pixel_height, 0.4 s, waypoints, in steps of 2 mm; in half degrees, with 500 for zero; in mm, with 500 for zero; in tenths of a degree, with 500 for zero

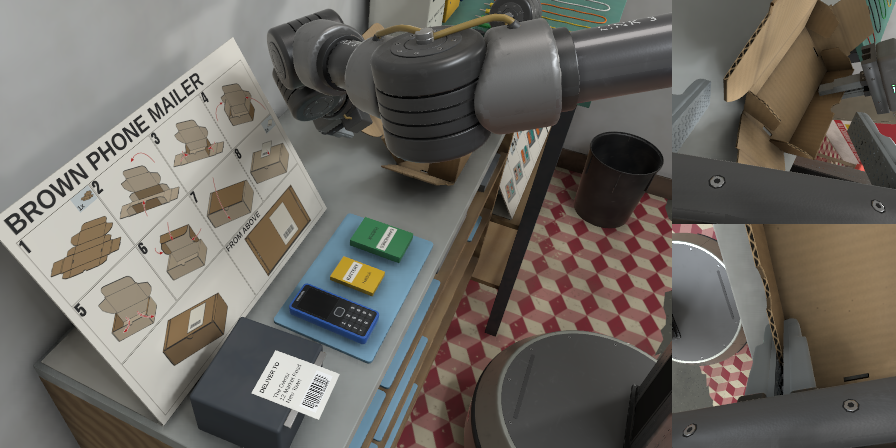R 278 648 913, -14 97 -22, -89 -2 45, 3. L 77 556 830, 51 60 61, 76 -64 0, 110. Base. Camera 1524, 2 70 72, 100 -2 0

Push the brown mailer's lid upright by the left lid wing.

R479130438497500493498 L398118468512498507500 B500500500
